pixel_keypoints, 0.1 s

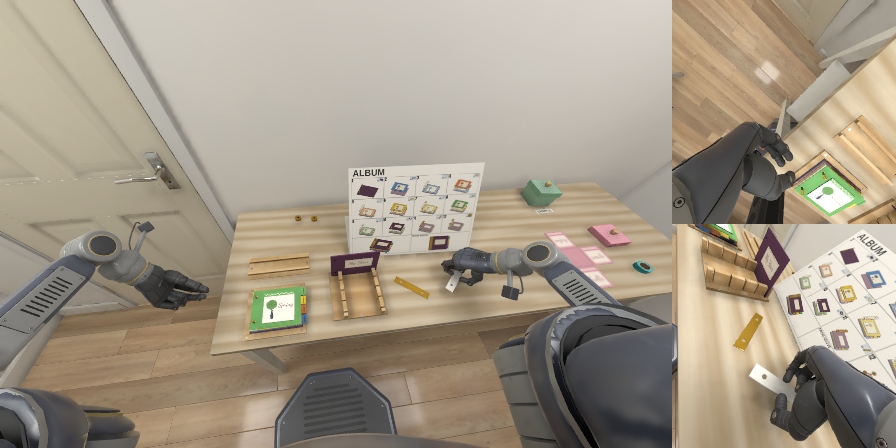R 372 165 698, 1 63 77, -77 -49 41, 8, tips 18 30 107, 18 62 108, 6 44 64, -10 41 57, -21 40 52. L -356 179 598, 87 34 34, 48 -59 -65, 12, tips 15 -33 124, 23 -61 125, 6 -60 125, -10 -40 66, -21 -39 60. Base. Camera 675, 0 -63 -77

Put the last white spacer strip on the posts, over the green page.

R627541453613575463607570457t500508496i501491496m500501498r500501499l500500500 L315581500367594496366603505t500499500i500500500m500500500r500500499l501500499 B500500500
